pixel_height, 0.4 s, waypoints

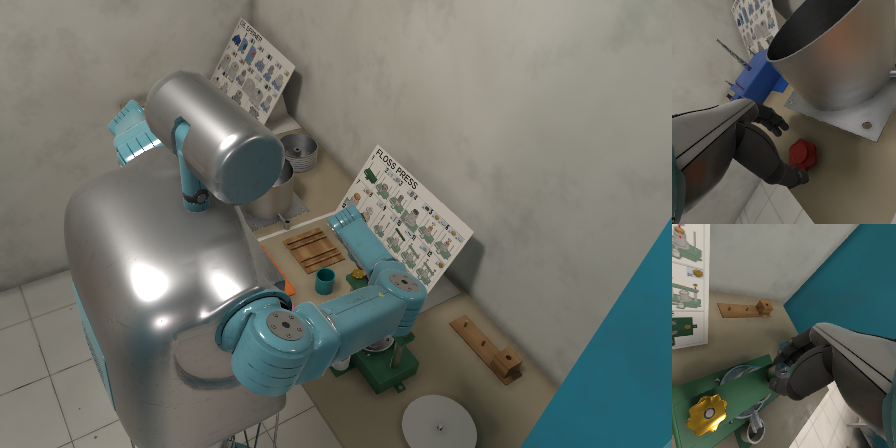R 209 1059 899, 0 100 0, 90 0 -44, 20, tips 13 29 124, 24 63 125, 7 66 126. L -237 1215 1330, -1 100 2, 17 2 -98, 68, tips 15 -5 124, 24 -88 126, 6 -88 125. Base. Camera 1264, 7 68 73, 100 -10 0

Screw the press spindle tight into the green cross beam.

R380296206501506499486t506527490i497487495m499484494 L218210050500500500500t500500500i500500500m500500500 B500500500
